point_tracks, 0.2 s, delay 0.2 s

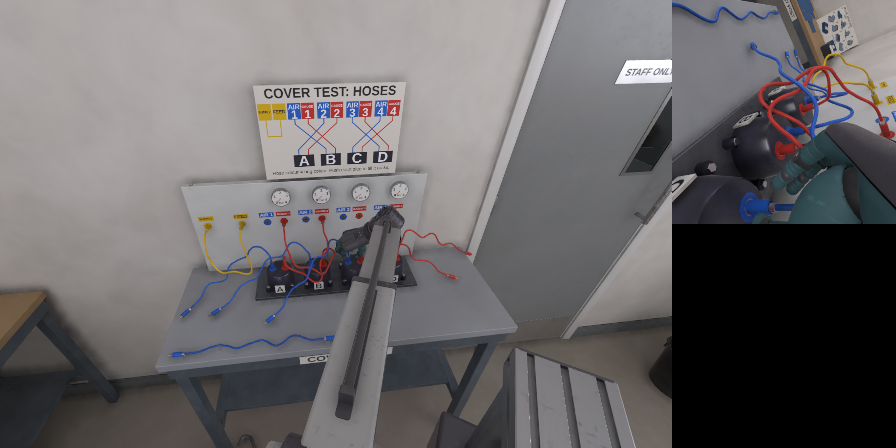R 51 112 1088, -6 51 86, -99 10 -13, 30, tips 22 26 122, 21 68 123, 4 74 123, -13 75 119, -28 77 107. Base. Head -64 35. Camera 1696, 0 -82 -58
0: (352.7, 238.2, 0.985)
1: (355.7, 253.0, 1.091)
2: (342.4, 254.4, 1.085)
3: (0.022, 0.026, 0.122)
4: (0.021, 0.068, 0.123)
5: (0.004, 0.074, 0.123)
6: (-0.013, 0.075, 0.119)
7: (-0.028, 0.077, 0.107)
base: (0.000, 0.000, 0.000)
head: (-1.123, 0.615)

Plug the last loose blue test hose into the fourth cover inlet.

0: (357.7, 248.9, 0.917)
1: (359.2, 256.7, 1.033)
2: (345.0, 258.4, 1.026)
3: (0.023, 0.026, 0.122)
6: (-0.013, 0.074, 0.119)
7: (-0.028, 0.076, 0.108)
